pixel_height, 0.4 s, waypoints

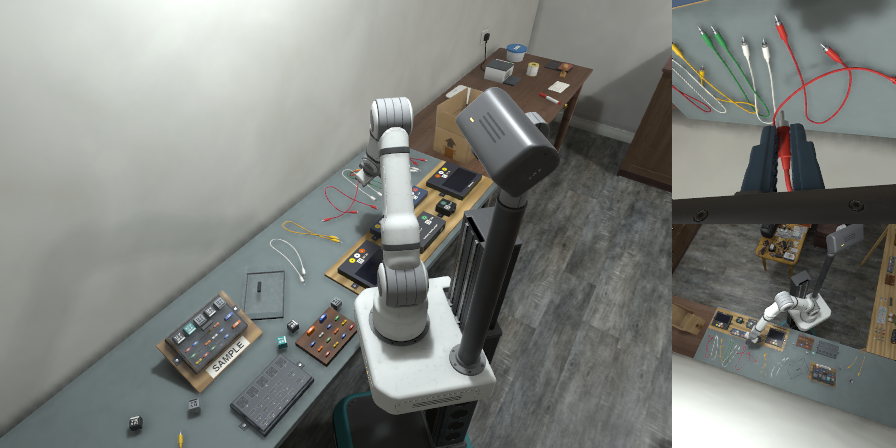R 77 1064 1386, -8 81 59, -74 35 -58, 9. Base. Camera 1279, -3 68 73, 100 4 0

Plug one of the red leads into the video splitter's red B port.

R371182202499499506491 B500500500
